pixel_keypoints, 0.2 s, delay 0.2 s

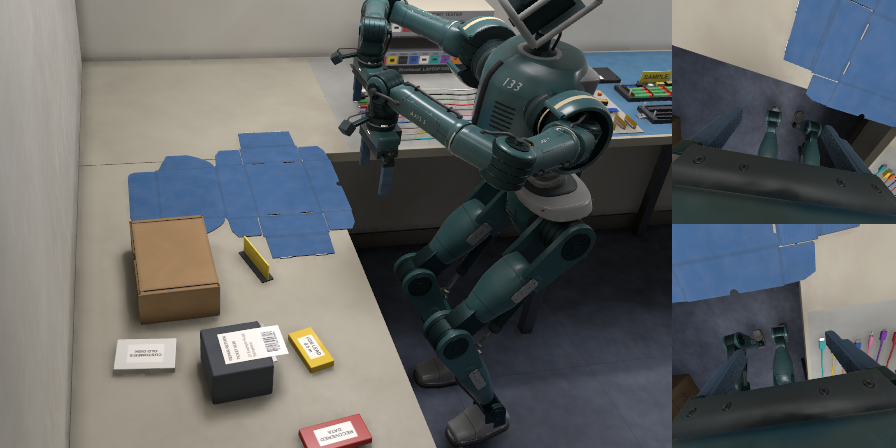R 73 -297 2042, -8 81 58, -31 -58 76, 110. L 82 -107 1731, -8 81 58, -31 -58 76, 110. Base. Camera 1105, 8 -81 -58

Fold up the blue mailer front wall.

B512500490
